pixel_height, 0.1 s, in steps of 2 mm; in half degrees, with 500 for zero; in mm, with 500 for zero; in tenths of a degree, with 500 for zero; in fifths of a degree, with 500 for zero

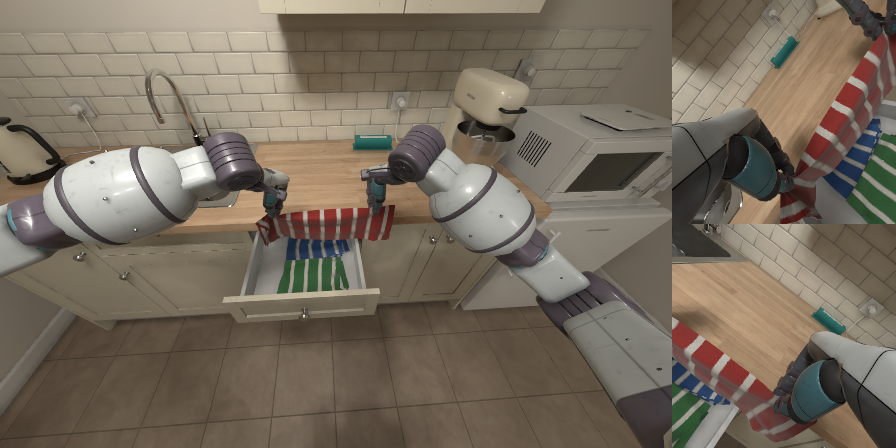R 116 435 512, 0 100 -1, -16 1 99, 0, tips 21 47 154, 30 64 155, 6 60 154. L -180 434 492, -20 98 7, -29 1 -96, 0, tips 21 -46 154, 29 -63 155, 6 -59 154. Base. Head -5 45. Camera 1448, 0 71 71, 100 0 0

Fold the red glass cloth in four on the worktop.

R374205506t502518494i499487495m501495497 L273209507500500500501t502482494i500513495m501503497 B500500500
